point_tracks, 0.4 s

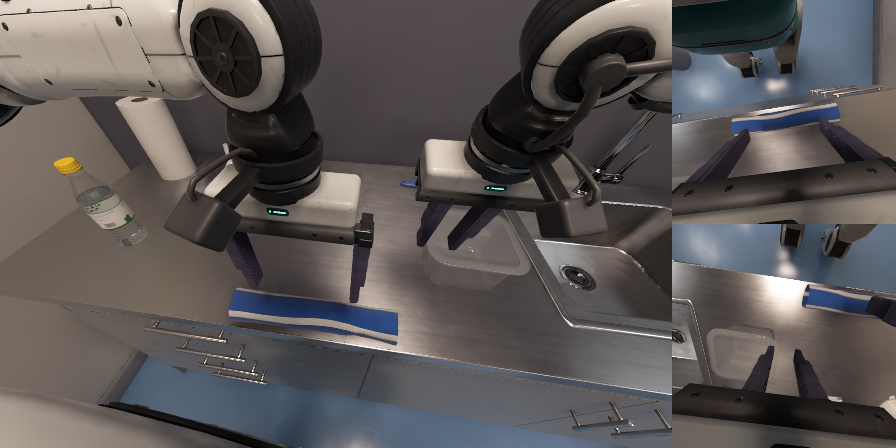R 158 22 359, 4 50 86, -99 -11 11, 36. L -44 81 316, 0 71 70, -99 -11 11, 128. Base. Camera 1349, 0 -71 -71
0: (474.3, 188.3, 0.255)
1: (456.1, 239.6, 0.356)
2: (418.3, 235.4, 0.362)
10: (290.5, 218.6, 0.231)
11: (251.0, 275.2, 0.324)
12: (356.8, 290.3, 0.307)
base: (0.000, 0.000, 0.000)

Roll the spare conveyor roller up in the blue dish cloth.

done
